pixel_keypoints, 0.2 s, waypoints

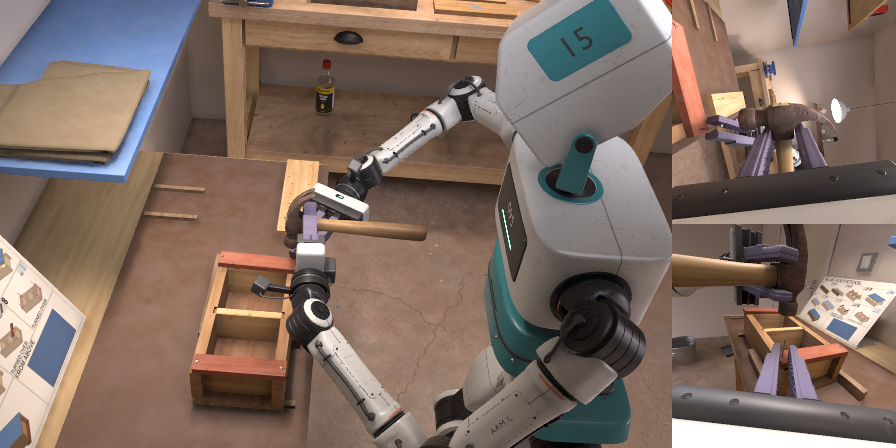R -72 59 1459, -53 66 -53, -85 -39 36, 14. L -50 -13 1381, -3 -67 74, 7 -74 -66, 33. Base. Camera 1974, 6 -75 -66

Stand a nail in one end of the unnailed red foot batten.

R499472505474535505460526505 L473554500473481507473493492 B500500500
